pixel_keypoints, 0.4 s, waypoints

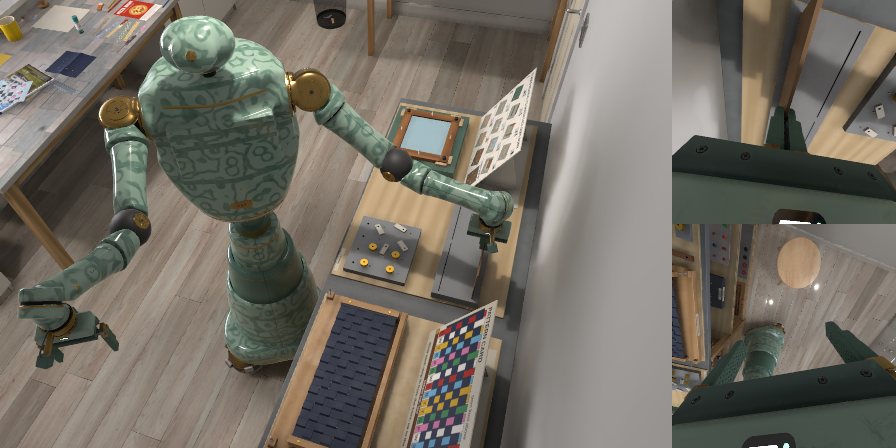R -546 278 1232, 6 61 79, -98 19 -7, 110. L 434 62 1641, 9 52 85, -94 -23 24, 3. Base. Camera 1510, -6 -62 -79

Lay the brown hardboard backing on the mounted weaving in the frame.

R227649500 L654479476645512477651514478 B500500500
